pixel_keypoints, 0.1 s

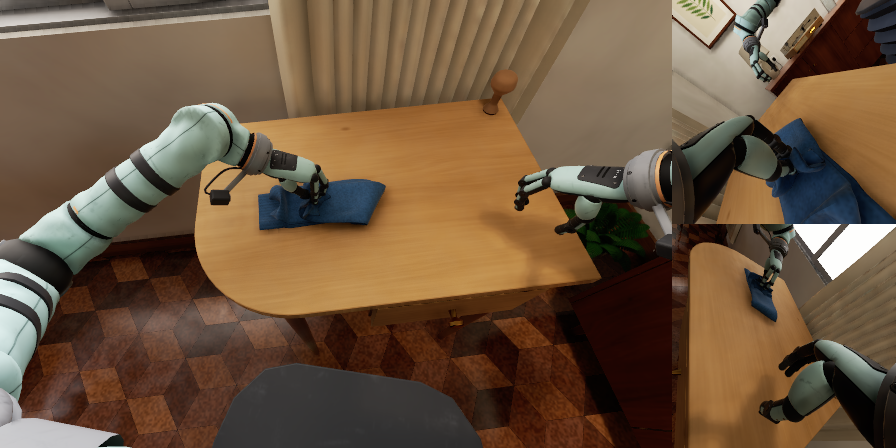R 298 -13 451, 3 50 87, -69 -62 38, 47, tips 13 10 104, 18 69 105, 4 69 105. L -39 -47 557, 28 47 84, -96 13 25, 0, tips 9 -31 105, 18 -39 105, 4 -44 107. Base. Camera 650, -3 -49 -87

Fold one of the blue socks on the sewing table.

R762402500t500500500i500501500m500500500 L448393501t507468484i497517490m500512493 B500500500
